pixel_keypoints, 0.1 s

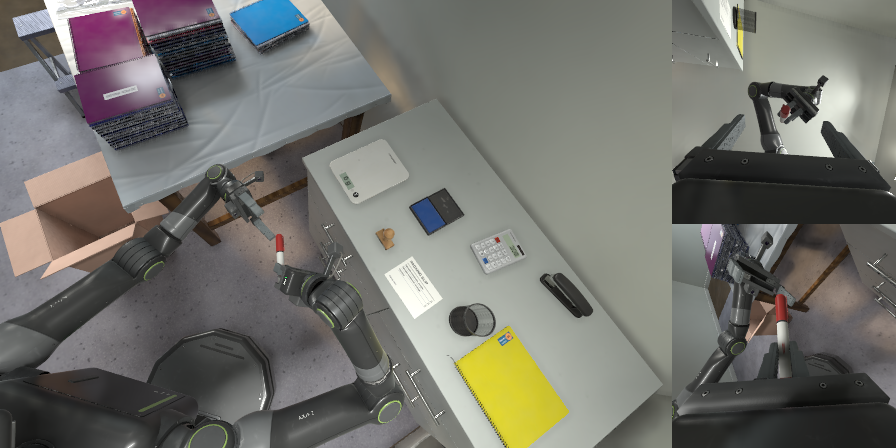R -121 104 705, -61 -18 77, 73 26 64, 15. L -182 1 780, 68 61 -41, -5 -51 -86, 110. Camera 887, 7 -33 -94

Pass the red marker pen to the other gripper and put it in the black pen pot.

R474593498442565505450567492 L402458500
